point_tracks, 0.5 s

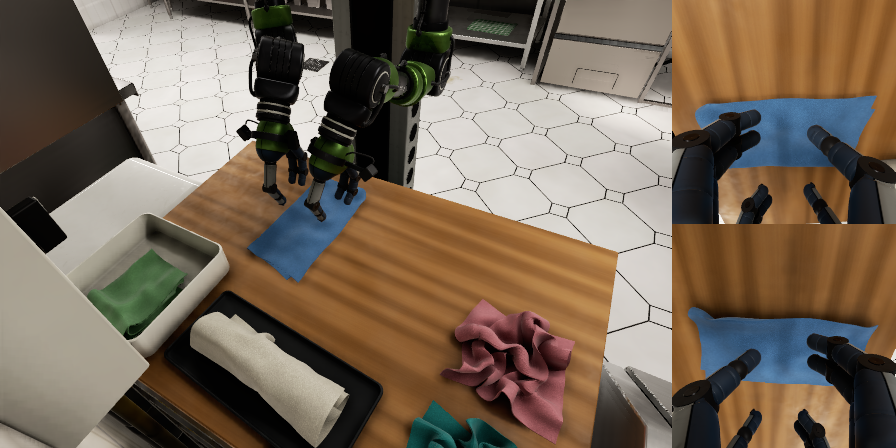R -94 -73 798, 13 71 70, 40 -68 61, 45, tips 0 -32 146, 12 31 147, -12 31 147. L -6 -37 753, 1 67 75, -64 57 -51, 46, tips 0 32 146, 12 -31 147, -12 -31 147. Base. Camera 600, -7 -69 -72
0: (273.4, 135.1, 0.714)
1: (279.9, 197.1, 0.778)
2: (295.6, 176.6, 0.818)
3: (0.000, -0.032, 0.146)
4: (0.012, 0.031, 0.147)
5: (-0.012, 0.031, 0.147)
10: (330.6, 152.7, 0.664)
11: (320.2, 213.1, 0.737)
12: (342.7, 194.0, 0.770)
13: (0.000, 0.032, 0.146)
14: (0.012, -0.031, 0.147)
15: (-0.012, -0.031, 0.147)
base: (0.000, 0.000, 0.000)

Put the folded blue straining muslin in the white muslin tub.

0: (273.7, 141.9, 0.732)
1: (281.6, 202.0, 0.795)
2: (297.6, 181.5, 0.834)
4: (0.012, 0.030, 0.147)
10: (327.2, 160.7, 0.681)
11: (317.9, 218.2, 0.756)
12: (340.7, 199.1, 0.787)
